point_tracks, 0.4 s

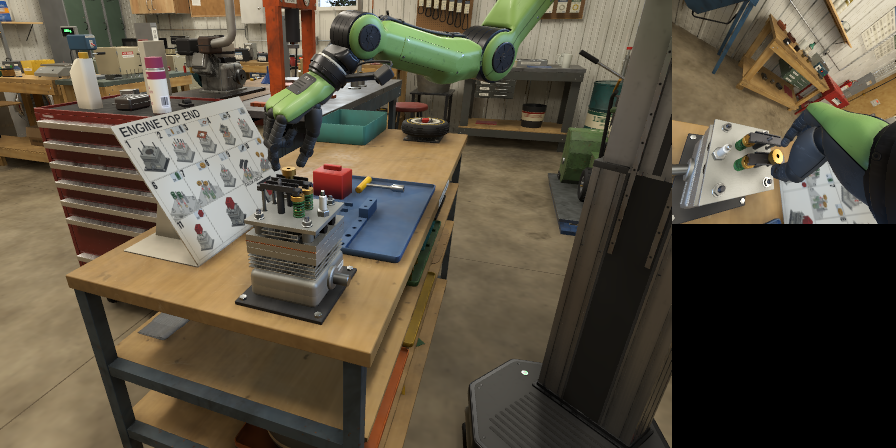R -77 -103 686, -18 83 53, -79 20 -58, 18, tips 15 23 125, 16 70 126, 6 43 73, -10 40 65. Base. Camera 1240, -1 -91 -42
0: (297.7, 86.2, 0.622)
1: (297.8, 158.6, 0.697)
2: (277.6, 161.2, 0.674)
3: (0.015, 0.023, 0.125)
4: (0.016, 0.070, 0.126)
5: (0.006, 0.043, 0.073)
6: (-0.010, 0.040, 0.065)
base: (0.000, 0.000, 0.000)

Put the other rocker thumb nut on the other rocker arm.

0: (297.4, 82.7, 0.620)
1: (297.7, 155.7, 0.695)
2: (277.2, 158.3, 0.672)
5: (0.006, 0.043, 0.074)
6: (-0.010, 0.040, 0.066)
